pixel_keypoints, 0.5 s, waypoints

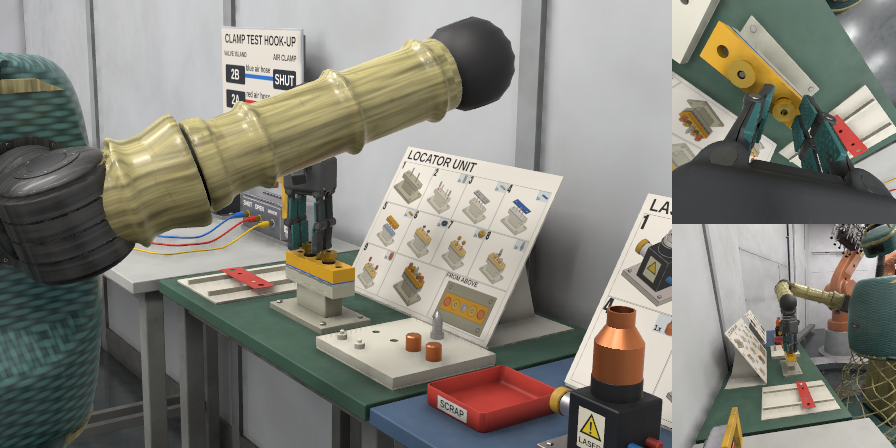R -46 27 1702, -1 98 21, -86 -11 50, 35. Camera 520, 0 -98 -21

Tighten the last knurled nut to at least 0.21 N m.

R473422500481524503465521497
